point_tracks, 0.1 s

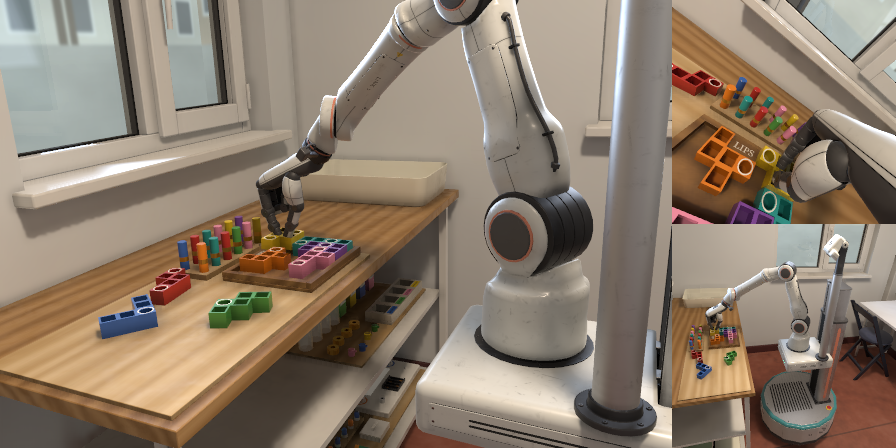R -119 18 1302, 1 95 31, -87 -14 47, 0, tips 21 53 176, 23 77 178, 9 64 89, -15 61 79, -31 59 72. Base. Camera 426, -5 -96 -27
0: (279.4, 178.5, 1.265)
1: (285.3, 231.5, 1.297)
2: (277.9, 230.2, 1.306)
3: (0.021, 0.053, 0.176)
4: (0.023, 0.077, 0.178)
5: (0.009, 0.064, 0.089)
6: (-0.015, 0.061, 0.079)
7: (-0.031, 0.059, 0.072)
base: (0.000, 0.000, 0.000)

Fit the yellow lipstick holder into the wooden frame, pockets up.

0: (278.7, 169.6, 1.259)
1: (284.7, 223.1, 1.291)
2: (277.2, 221.9, 1.301)
3: (0.022, 0.065, 0.172)
4: (0.025, 0.065, 0.174)
5: (0.009, 0.064, 0.088)
6: (-0.015, 0.062, 0.079)
7: (-0.030, 0.059, 0.073)
